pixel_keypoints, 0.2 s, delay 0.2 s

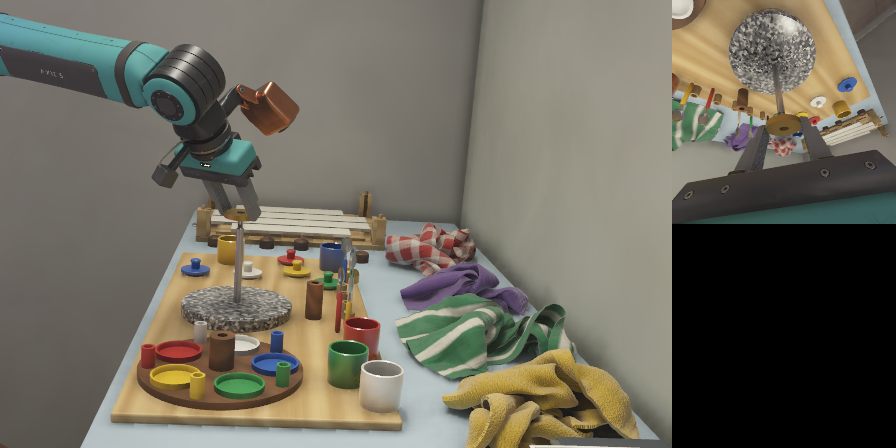R -145 -23 1197, 23 71 67, -86 -17 48, 45. Camera 428, 7 -97 -22

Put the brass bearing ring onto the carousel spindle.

R375418506416513508387503504
